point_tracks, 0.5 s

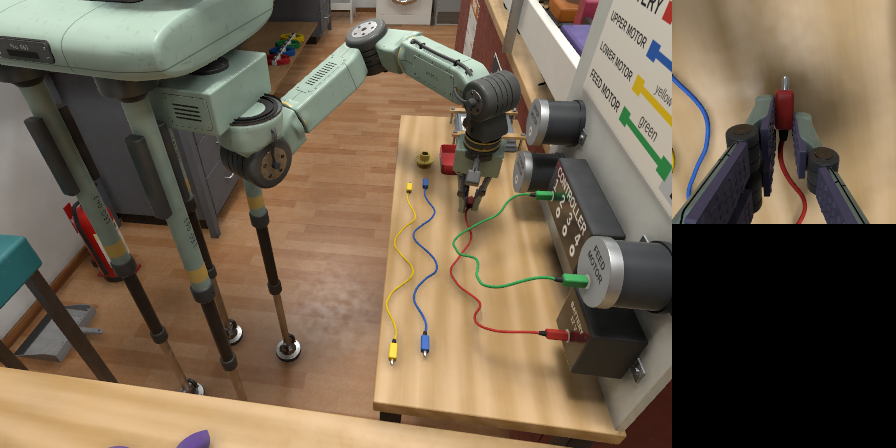R 278 -48 886, 9 67 74, 93 22 -31, 12. Base. Camera 598, -4 -76 -65
0: (478.1, 154.8, 0.797)
1: (461.2, 198.5, 0.891)
2: (476.8, 201.6, 0.881)
base: (0.000, 0.000, 0.000)

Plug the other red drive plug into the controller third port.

0: (444.5, 145.2, 0.734)
1: (436.7, 193.8, 0.826)
2: (445.6, 197.9, 0.815)
